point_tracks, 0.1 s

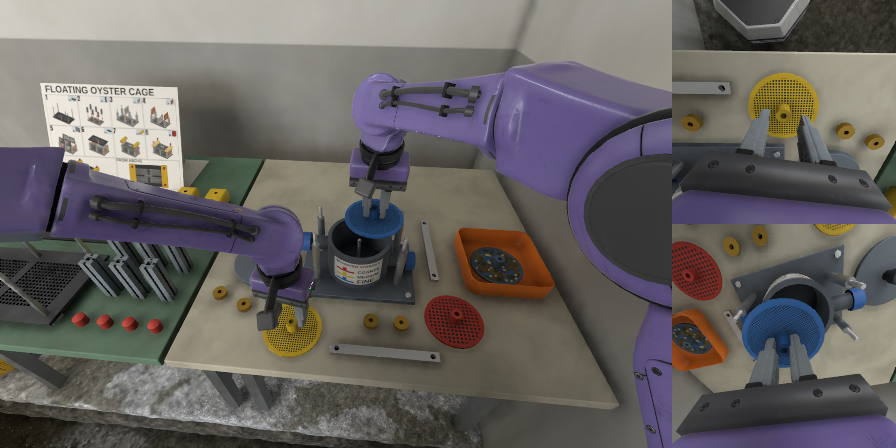R 75 -30 580, 3 64 77, -99 -11 12, 19. L -87 168 561, 0 74 68, -97 -18 19, 40. Base. Camera 556, 0 -74 -68
0: (379.4, 157.4, 0.488)
1: (384.3, 208.5, 0.578)
2: (363.9, 206.4, 0.583)
10: (280.9, 273.2, 0.480)
11: (273.7, 309.4, 0.567)
12: (303.9, 317.0, 0.555)
base: (0.000, 0.000, 0.000)

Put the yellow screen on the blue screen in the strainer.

0: (362.7, 173.5, 0.513)
1: (364.8, 219.3, 0.604)
2: (354.7, 218.2, 0.607)
10: (280.8, 273.1, 0.480)
11: (273.6, 309.3, 0.567)
12: (303.9, 316.9, 0.555)
